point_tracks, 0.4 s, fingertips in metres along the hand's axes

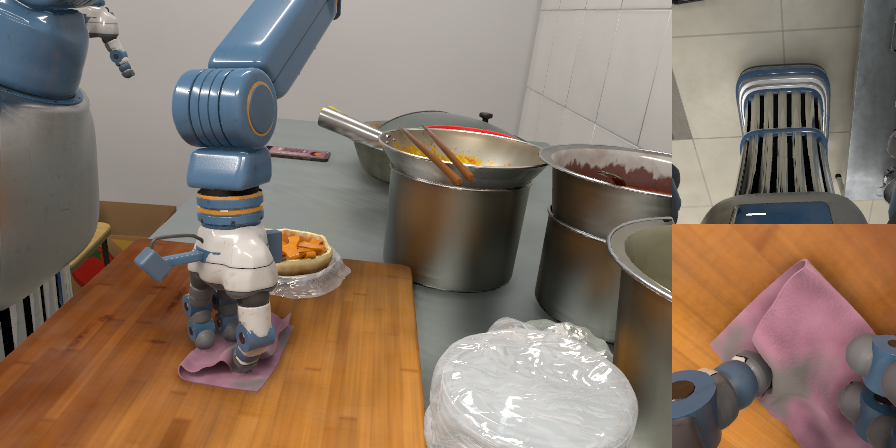R -95 111 581, 1 97 23, -58 -18 79, 36, tips 0 -18 117, 15 40 117, -15 42 117. L -498 -325 1240, -8 94 34, 99 10 -5, 115, tips 0 72 116, 15 -71 117, -15 -71 117. Camera 360, 8 -94 -34
0: (230.1, 216.2, 0.554)
1: (249.6, 348.5, 0.559)
2: (222.9, 329.0, 0.604)
3 thumb: (0.000, -0.018, 0.117)
4 index: (0.015, 0.040, 0.117)
5 middle: (-0.015, 0.042, 0.117)
10: (88.3, 2.1, 1.200)
11: (123.9, 67.1, 1.237)
12: (59.9, 61.5, 1.243)
13 thumb: (0.000, 0.072, 0.116)
14 index: (0.015, -0.071, 0.117)
15 middle: (-0.015, -0.071, 0.117)

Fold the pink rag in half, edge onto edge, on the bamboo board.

0: (233.1, 220.3, 0.552)
1: (249.8, 351.7, 0.561)
2: (225.2, 332.0, 0.602)
3 thumb: (0.000, -0.014, 0.116)
5 middle: (-0.015, 0.042, 0.118)
10: (88.4, 2.0, 1.199)
11: (124.1, 67.0, 1.236)
12: (60.0, 61.4, 1.243)
